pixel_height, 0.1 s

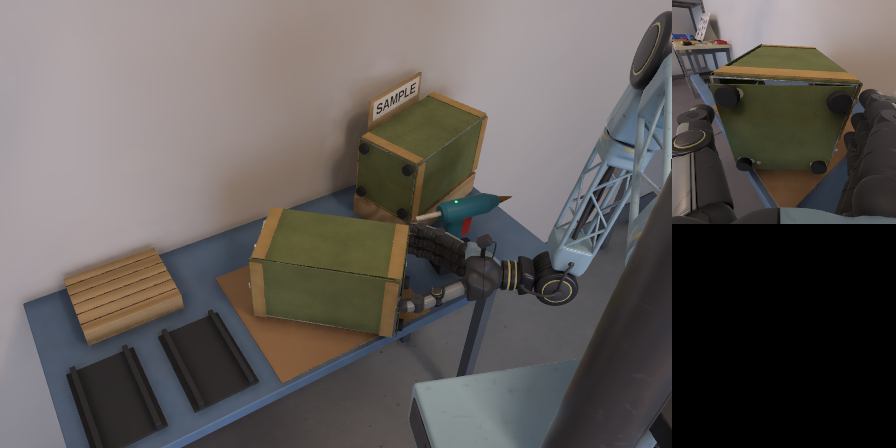R 172 866 866, -99 8 14, 14 1 99, 152, tips 0 -98 173, 30 96 175, 0 96 175, -30 95 175. Base. Camera 986, 2 65 76, 100 -3 0

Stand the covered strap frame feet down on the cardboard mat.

R411258149499493487500t500491494i500509494m500509494r500509494 B500500500
